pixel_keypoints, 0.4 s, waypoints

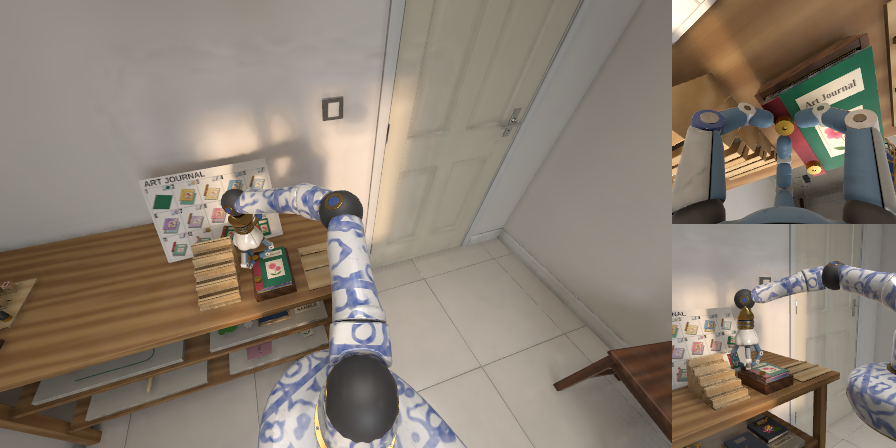R -275 118 910, 1 71 71, 75 46 -47, 28, tips 0 -22 133, 19 11 133, -19 11 133. Base. Camera 1602, 0 -71 -70

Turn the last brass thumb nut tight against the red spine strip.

R411514500416545498422554502t500505500i495498500m504497500 B500499500
